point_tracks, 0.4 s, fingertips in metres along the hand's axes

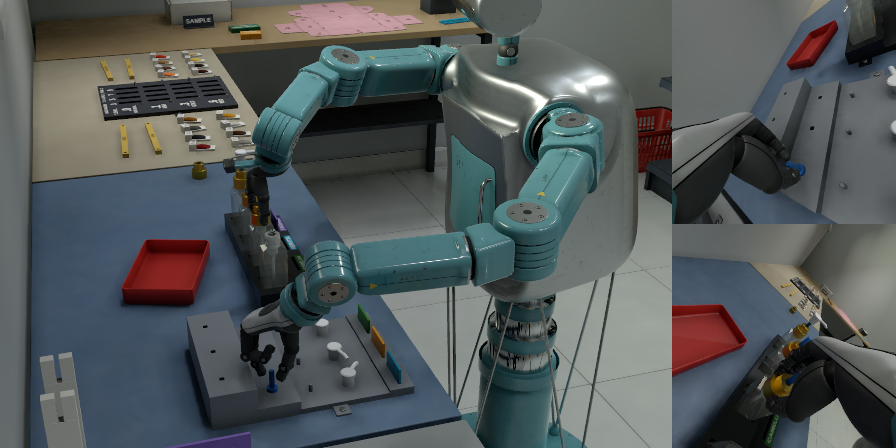R -139 -20 1679, 0 90 43, -26 -42 87, 27, tips 15 25 124, 25 68 125, 6 68 125. L -97 219 1345, 0 90 43, 92 17 -35, 7, tips 15 -31 124, 15 -63 125, 7 -43 74. Base. Camera 839, 0 -90 -43
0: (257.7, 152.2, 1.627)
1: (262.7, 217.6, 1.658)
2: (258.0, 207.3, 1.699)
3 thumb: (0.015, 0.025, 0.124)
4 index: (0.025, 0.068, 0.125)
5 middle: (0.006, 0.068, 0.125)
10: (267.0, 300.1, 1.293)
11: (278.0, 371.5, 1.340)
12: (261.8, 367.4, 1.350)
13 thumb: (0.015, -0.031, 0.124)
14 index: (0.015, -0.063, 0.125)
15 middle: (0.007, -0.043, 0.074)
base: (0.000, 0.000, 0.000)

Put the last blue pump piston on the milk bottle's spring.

0: (257.8, 152.7, 1.627)
1: (262.7, 217.9, 1.660)
2: (258.1, 207.9, 1.699)
5 middle: (0.006, 0.068, 0.126)
10: (267.1, 300.0, 1.293)
11: (278.2, 371.5, 1.340)
12: (261.7, 367.4, 1.350)
15 middle: (0.007, -0.043, 0.075)
